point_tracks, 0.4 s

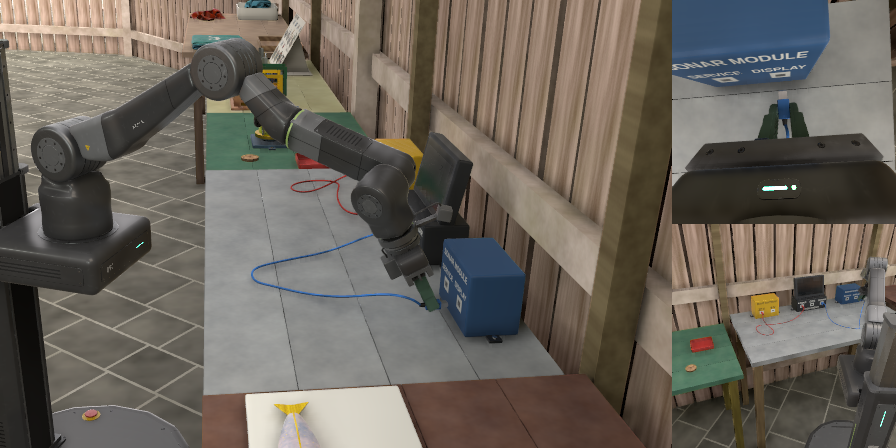R 165 135 1387, 42 82 39, 15 36 -92, 16. Base. Camera 679, 3 -93 -36
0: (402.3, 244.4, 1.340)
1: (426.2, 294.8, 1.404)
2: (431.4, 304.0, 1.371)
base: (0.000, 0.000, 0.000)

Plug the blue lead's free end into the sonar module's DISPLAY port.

0: (410.6, 244.6, 1.344)
1: (434.3, 295.5, 1.405)
2: (438.6, 302.9, 1.378)
